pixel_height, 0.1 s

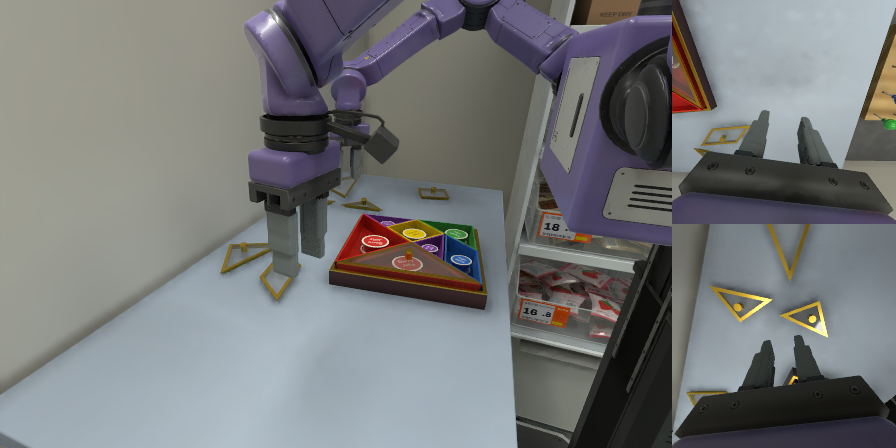R 29 258 894, 0 100 0, 96 0 29, 30. L -38 201 373, 0 100 0, -52 0 -86, 41. Base. Camera 355, 1 40 92, 100 -1 0

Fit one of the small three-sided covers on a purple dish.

R338176087 L298254153 B500500500
